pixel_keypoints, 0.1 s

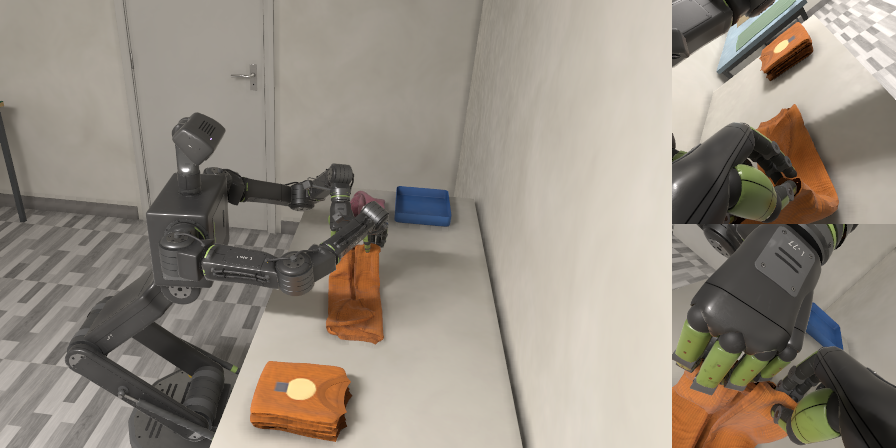R 99 75 1766, -1 81 58, 11 -58 81, 0, tips 16 43 122, 22 58 126, 3 57 125, -13 51 122, -27 52 110. L -2 68 1775, -4 88 48, -7 -48 87, 0, tips 15 -42 122, 22 -56 125, 4 -55 124, -13 -51 122, -27 -53 110. Base. Camera 1827, 4 -88 -47

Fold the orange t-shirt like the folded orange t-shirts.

R533490484531541485531534485t501516493i498485495m500495497r500500500l500500500 L500483483498532485499537485t502484493i498511496m500504498r500499500 B500500500
